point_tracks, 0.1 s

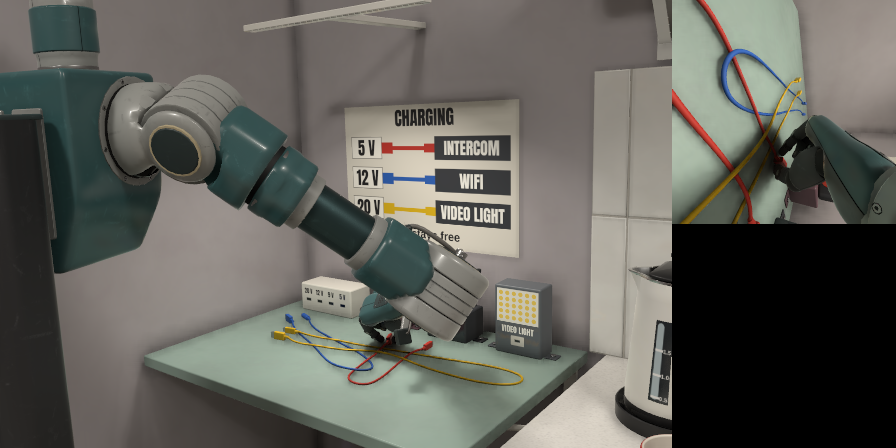R 100 223 1297, 25 64 72, -92 -8 39, 6, tips 13 32 124, 16 61 126, 6 44 74, -10 40 66, -21 39 60. Base. Camera 455, -5 -98 -17
0: (373.2, 302.9, 1.210)
1: (392.3, 338.1, 1.292)
2: (379.9, 336.2, 1.301)
3: (0.013, 0.032, 0.124)
4: (0.016, 0.061, 0.126)
5: (0.006, 0.044, 0.074)
6: (-0.010, 0.040, 0.066)
7: (-0.021, 0.039, 0.060)
base: (0.000, 0.000, 0.000)

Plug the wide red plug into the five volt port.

0: (373.2, 303.7, 1.210)
1: (391.5, 338.9, 1.292)
2: (380.4, 337.2, 1.301)
3: (0.017, 0.034, 0.124)
4: (0.015, 0.059, 0.126)
5: (0.006, 0.043, 0.074)
6: (-0.011, 0.040, 0.066)
